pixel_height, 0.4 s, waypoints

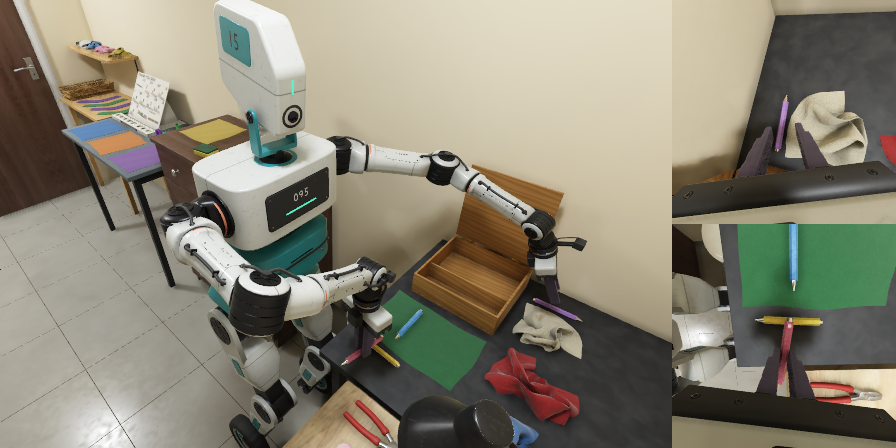R 68 821 612, -1 100 0, 61 1 -79, 15. L 633 799 786, 44 90 -4, -38 14 -92, 42. Base. Camera 883, 0 58 82, 100 0 0

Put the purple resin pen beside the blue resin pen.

R362347062500500500495 L554296065498496498500 B500500500
